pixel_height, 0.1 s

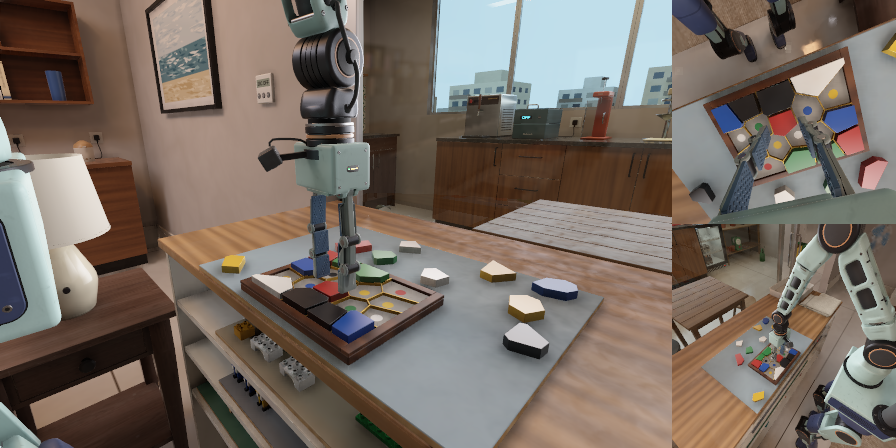R -7 209 468, 0 100 0, -59 0 81, 51. Base. Camera 271, -1 29 96, 100 2 0

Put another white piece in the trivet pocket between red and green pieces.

R345262069500517500503 B500500500
